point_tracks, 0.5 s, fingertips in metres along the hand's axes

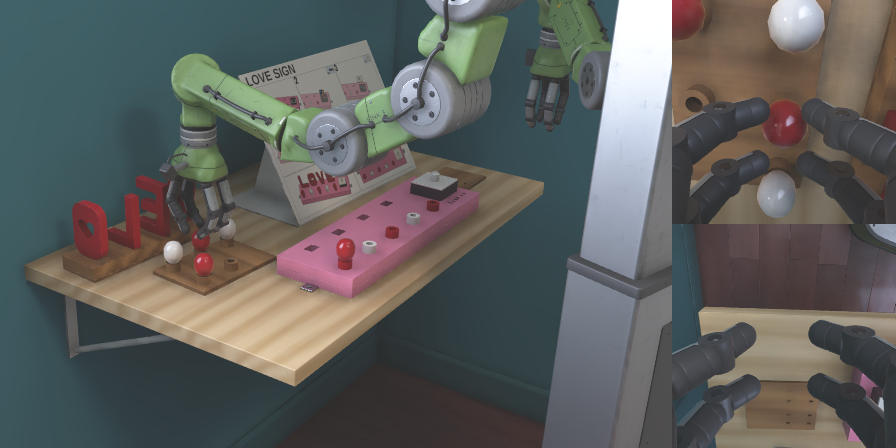R 415 -207 1918, -4 92 40, -49 33 -81, 30, tips 18 -23 146, 18 23 147, -18 23 146, -18 -23 147. L -230 3 1644, -3 91 40, -84 -24 48, 18, tips 19 17 146, 18 -16 145, -18 -17 145, -18 16 146. Base. Camera 732, 4 -92 -40
0: (551.7, 59.2, 1.870)
1: (548.0, 115.6, 1.938)
2: (540.0, 121.8, 1.898)
3 thumb: (0.018, -0.023, 0.146)
4 index: (0.018, 0.023, 0.147)
5 middle: (-0.018, 0.023, 0.146)
6 ring: (-0.018, -0.023, 0.147)
10: (198.1, 158.6, 1.596)
11: (191.2, 222.3, 1.653)
12: (208.3, 227.7, 1.635)
13 thumb: (0.019, 0.017, 0.146)
14 index: (0.018, -0.016, 0.145)
15 middle: (-0.018, -0.017, 0.145)
16 ring: (-0.018, 0.016, 0.146)
base: (0.000, 0.000, 0.000)

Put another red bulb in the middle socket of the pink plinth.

0: (551.8, 59.2, 1.870)
1: (548.0, 115.6, 1.938)
2: (540.1, 121.8, 1.898)
4 index: (0.018, 0.022, 0.147)
6 ring: (-0.018, -0.024, 0.146)
10: (198.4, 169.0, 1.603)
11: (190.3, 231.7, 1.661)
12: (209.6, 238.0, 1.641)
13 thumb: (0.019, 0.019, 0.147)
14 index: (0.018, -0.019, 0.146)
15 middle: (-0.018, -0.020, 0.146)
16 ring: (-0.018, 0.019, 0.147)
